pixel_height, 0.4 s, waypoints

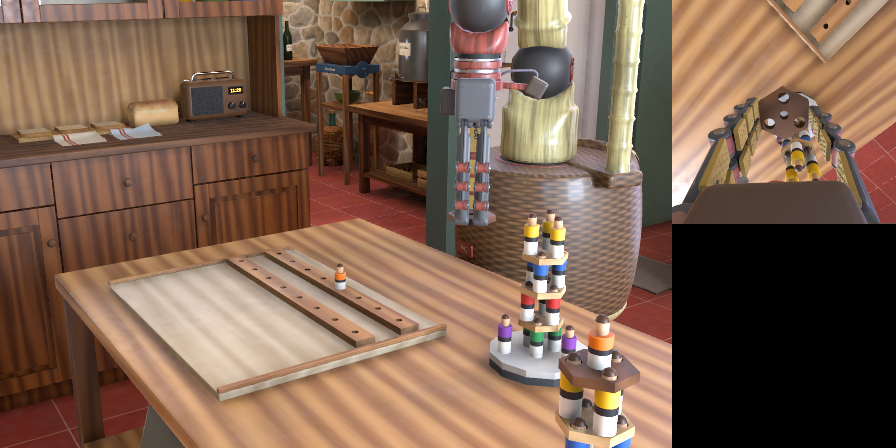R 188 289 1091, -1 100 -1, 21 1 98, 57. Base. Camera 537, 0 28 96, 100 2 0

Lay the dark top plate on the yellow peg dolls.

R533178283501475499491 B500500500
